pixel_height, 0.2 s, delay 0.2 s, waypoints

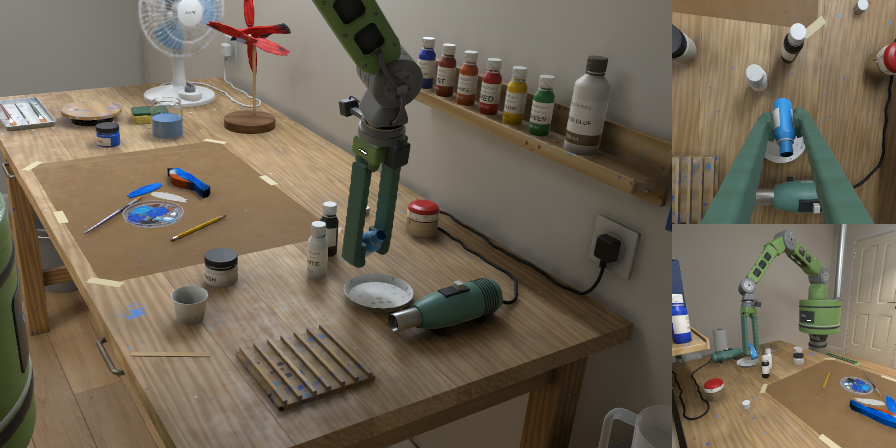R 78 560 1126, -3 97 24, 74 -15 66, 32. Camera 641, 2 42 91, 100 -5 0

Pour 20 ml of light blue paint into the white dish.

R366250069505504502497
